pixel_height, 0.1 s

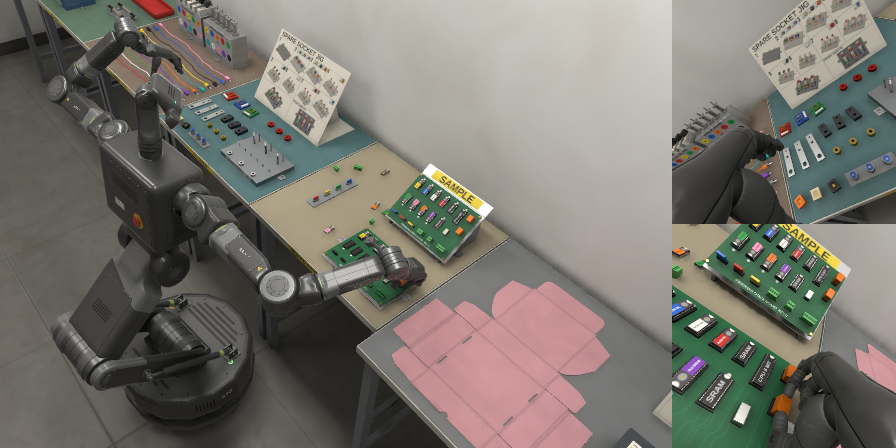R 263 1316 1087, -5 100 7, 77 0 64, 8, tips 18 31 106, 18 62 108, 7 45 63, -10 43 56, -22 42 51. L -550 1108 1835, 0 100 0, -70 0 -71, 96, tips 15 12 123, 21 -106 124, 4 -106 125, -13 -107 122, -28 -104 102. Base. Camera 1346, 3 70 71, 100 -5 0

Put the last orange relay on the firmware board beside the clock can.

R402283028501500500492t499507497i501491495m500499501r499500501l501499501 L166075238 B500500500
